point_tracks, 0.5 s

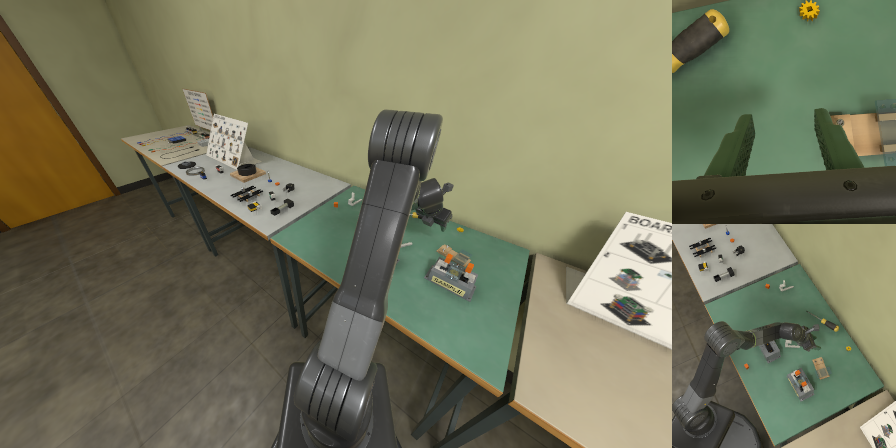R 384 3 861, 45 44 78, 66 43 -62, 50. Base. Camera 618, 0 -79 -61
0: (431.5, 208.6, 0.767)
1: (426.8, 220.0, 0.882)
2: (443.8, 227.8, 0.839)
base: (0.000, 0.000, 0.000)

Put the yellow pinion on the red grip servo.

0: (455.0, 208.6, 0.818)
1: (447.3, 218.9, 0.934)
2: (464.1, 226.6, 0.891)
